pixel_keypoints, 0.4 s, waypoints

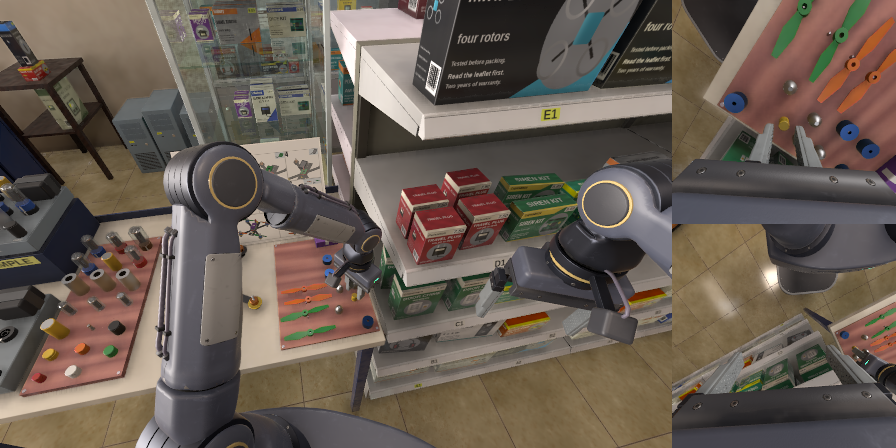R 275 134 422, 0 70 72, -97 -16 16, 110. L 50 170 752, 0 70 72, -70 -51 50, 28. Base. Camera 701, 0 -70 -72

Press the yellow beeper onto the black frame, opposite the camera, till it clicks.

R736563501 L519561516512593514524610514
